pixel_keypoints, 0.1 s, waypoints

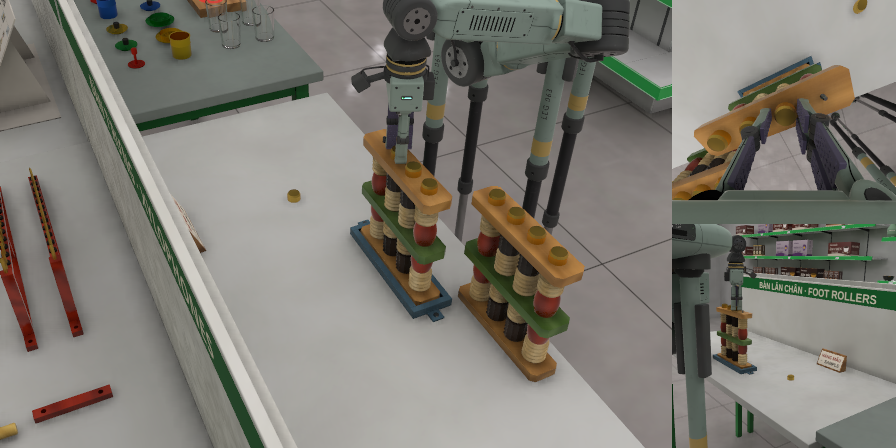R 110 -132 1332, -1 76 64, -1 -64 76, 32. Base. Camera 1021, 0 -77 -64

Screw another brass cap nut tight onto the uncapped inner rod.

R567291500562388509563378491 B500500500
